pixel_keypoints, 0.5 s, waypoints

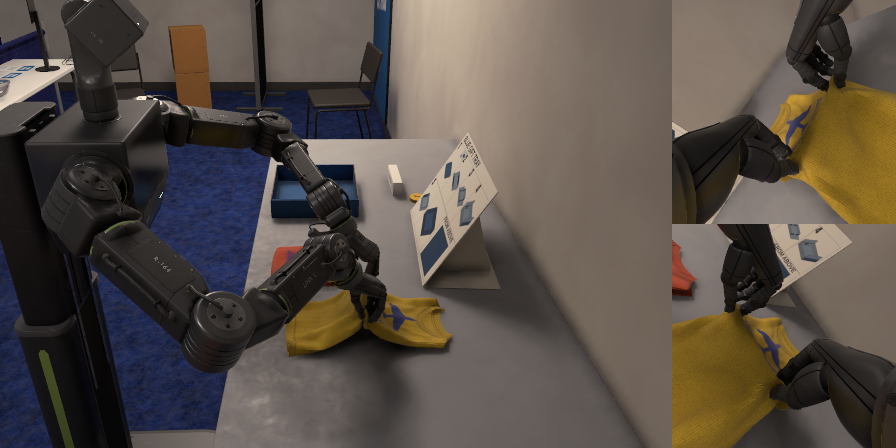R 62 186 1215, 0 89 45, 89 -20 40, 1, tips 14 31 105, 18 45 106, 8 45 106, -11 38 102, -23 40 92. L 60 129 1327, -1 89 46, -92 -19 35, 0, tips 15 -32 105, 19 -45 106, 7 -44 106, -10 -38 102, -23 -40 92. Base. Camera 808, 1 -89 -46

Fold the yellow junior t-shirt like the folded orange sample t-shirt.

R530537487525614489532611487t505539475i498477488m496488493r500500500l500500500 L527496488523564488528566490t504459475i496525487m496511494r500500501l500500500 B500500500
